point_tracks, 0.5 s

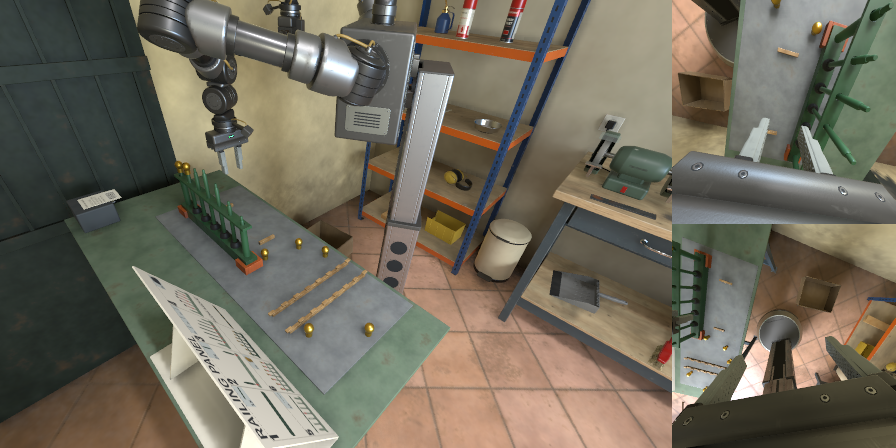R -155 -573 1098, -6 80 59, 21 -57 79, 110. L -324 -177 994, -4 81 59, -67 42 -61, 41. Base. Camera 710, 6 -80 -60
0: (289.2, 15.2, 1.026)
1: (283.8, 59.8, 1.046)
2: (296.0, 53.8, 1.149)
10: (224.8, 128.5, 0.923)
11: (222.7, 169.3, 0.976)
12: (239.7, 163.3, 1.013)
base: (0.000, 0.000, 0.000)

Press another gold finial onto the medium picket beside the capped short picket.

0: (289.0, 15.2, 1.026)
1: (283.6, 59.8, 1.046)
2: (295.8, 53.8, 1.149)
10: (245.1, 158.6, 0.910)
11: (237.2, 194.9, 0.973)
12: (257.5, 196.0, 0.980)
